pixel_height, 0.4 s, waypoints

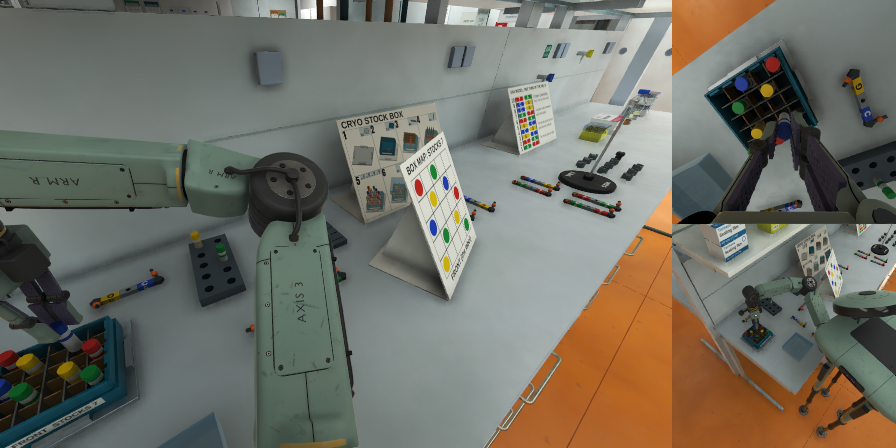R -411 339 232, 0 100 0, -11 0 99, 16. Base. Camera 453, 0 57 82, 100 0 0

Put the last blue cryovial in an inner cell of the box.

R061334086500500500495 B500500500
